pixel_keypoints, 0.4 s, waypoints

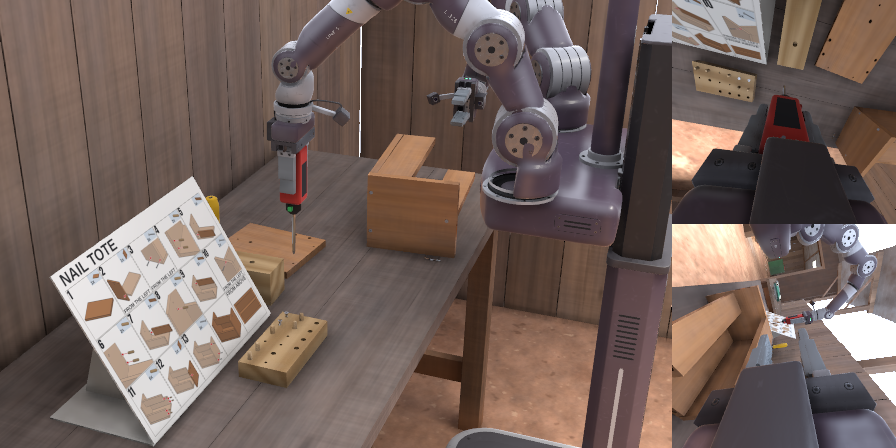R 280 -257 2124, -30 41 -86, 0 -90 -43, 40. L -79 -79 1701, -2 90 43, 32 -40 86, 46. Base. Camera 1663, 0 -91 -42

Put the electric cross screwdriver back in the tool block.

R628309501618350501620313501 L456343501461426498450443503 B563498497
